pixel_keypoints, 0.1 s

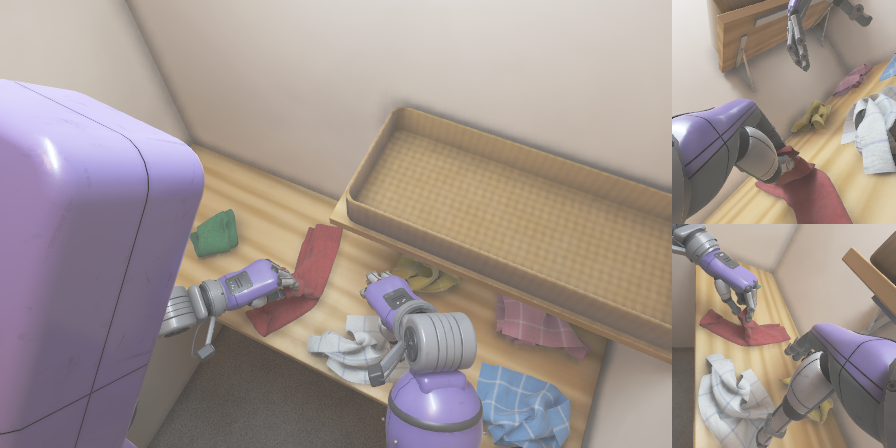R 76 158 809, 5 49 87, -40 -79 47, 96, tips 15 -12 123, 21 106 124, 4 107 125, -13 107 122. L -88 123 939, 51 18 84, -72 63 30, 0, tips 16 -42 122, 16 -56 124, 7 -45 63, -10 -43 55. Base. Camera 1748, -5 -49 -87

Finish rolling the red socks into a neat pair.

Rt500500500i500500500m500500500r500500500 L409593503447604503454595503t505463477i508537476m500500500r500500500 B500500500
